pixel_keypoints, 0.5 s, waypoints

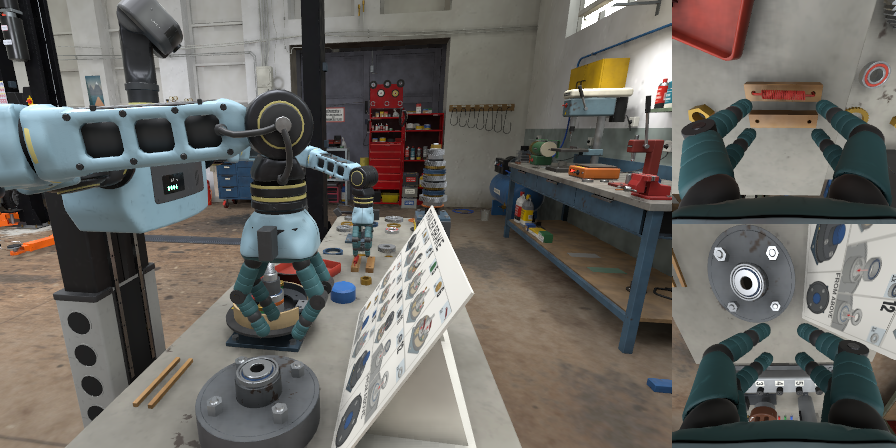R -60 112 428, 1 97 25, 99 3 -16, 27, tips 19 -21 131, 19 22 131, -19 21 131, -19 -21 131. L 84 75 1128, 0 97 24, 16 -24 96, 66, tips 19 41 131, 19 -41 131, -19 -41 131, -19 41 131. Base. Camera 1258, -1 -97 -25

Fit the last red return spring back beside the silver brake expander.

R444493500432637499466641500t500500500i500500500m500500500r500501500 L526490503527540499524552508t500500500i500500500m500501500r500499500
